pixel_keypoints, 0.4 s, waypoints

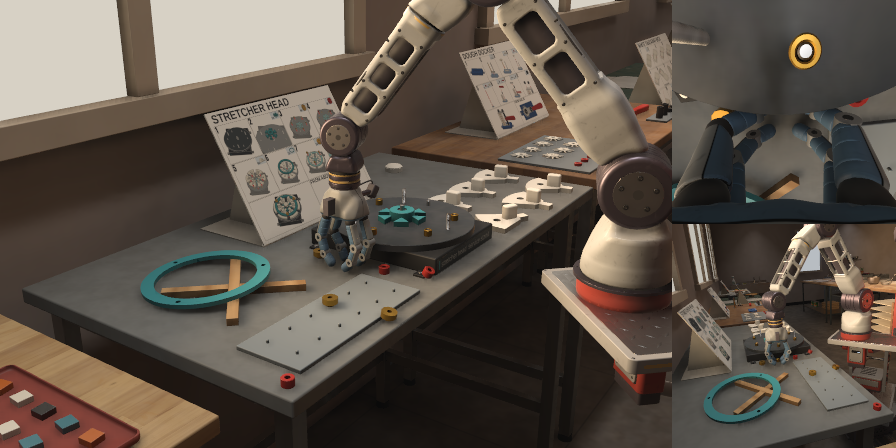R 18 69 1486, 1 94 34, 73 23 -65, 19, tips 18 -17 147, 18 18 146, -18 17 147, -18 -19 146. Base. Camera 584, -2 -94 -34

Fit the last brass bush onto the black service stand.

R508463500503548498513553503t500505500i500496500m500492500r500506500 B500500500
